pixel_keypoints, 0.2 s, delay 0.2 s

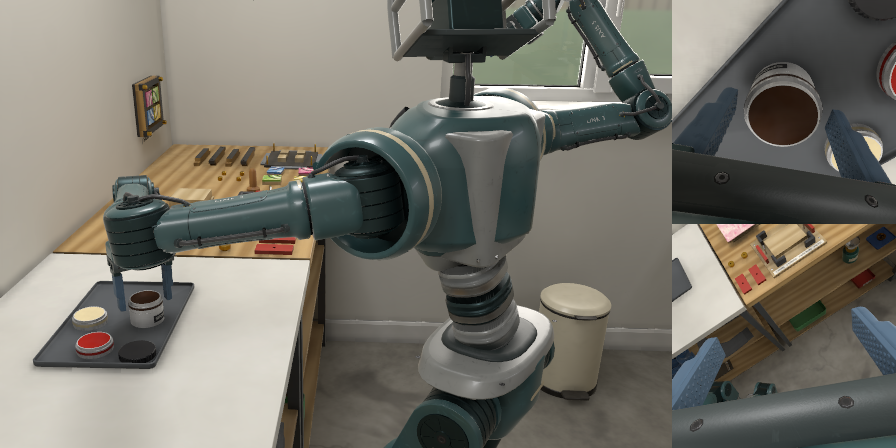R 330 -377 1429, -70 52 49, 41 -27 87, 110. L -361 140 1236, -1 94 35, -84 18 -51, 77. Base. Camera 633, 1 -93 -36

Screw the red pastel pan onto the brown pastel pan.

R695187500 L300504491292610475321578506 B500500500
